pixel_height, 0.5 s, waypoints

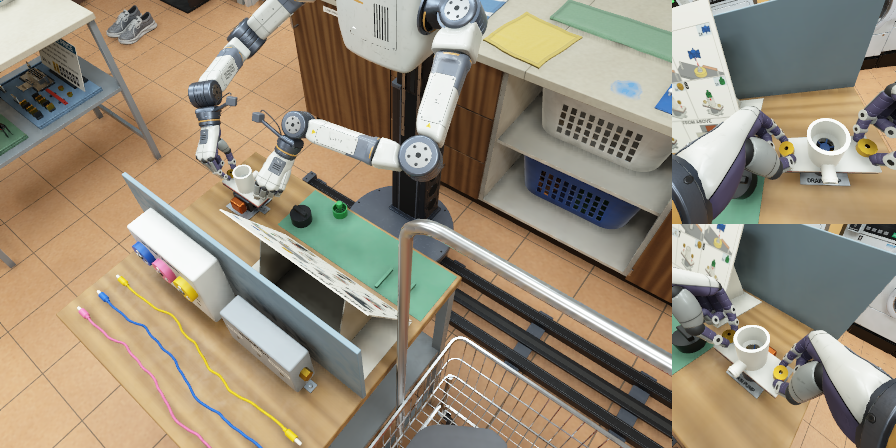R -389 1063 1016, 38 91 -18, -42 0 -91, 9, tips 14 30 124, 16 63 125, 6 44 67, -9 40 59, -21 40 54. L -294 1062 937, -39 91 14, 35 0 94, 9, tips 16 -30 124, 15 -64 125, 7 -43 68, -9 -40 60, -21 -39 54. Base. Camera 1146, -7 79 61, 100 8 0

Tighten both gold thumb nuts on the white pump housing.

R229171083498591499491t503513496i502487496m500501496r499502497l500501498 L260191083501593500491t501486496i502513496m500499496r499499498l500499498 B500500500
